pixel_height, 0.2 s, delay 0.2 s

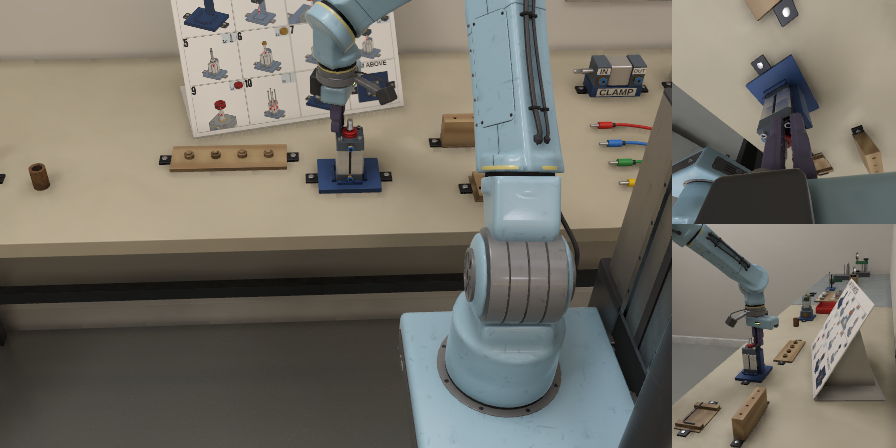R 8 792 1173, 1 100 0, 28 0 96, 7. Camera 901, 1 66 75, 100 -1 0

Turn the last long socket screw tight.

R335122109500566501493
